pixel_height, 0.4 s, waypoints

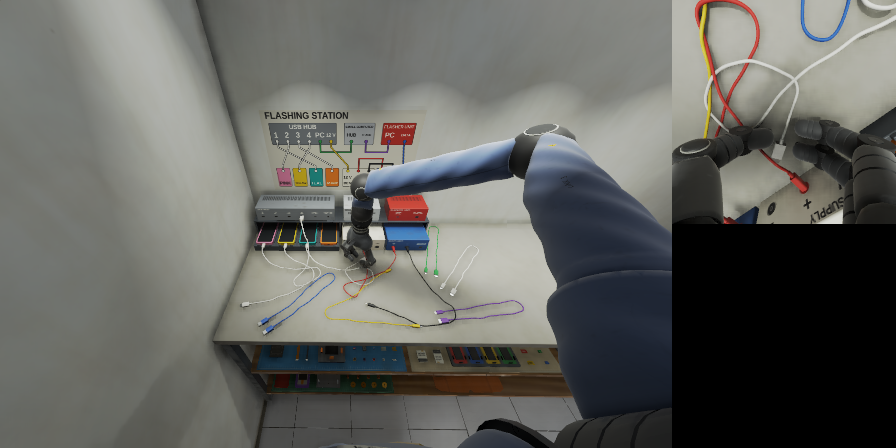R 90 734 623, 0 100 0, -71 0 70, 22, tips 0 -23 159, 15 21 160, -15 22 160. Base. Camera 754, 0 65 76, 100 0 0

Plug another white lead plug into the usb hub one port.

R358259022500495500501t500500500i500500500m500500500 B500500500
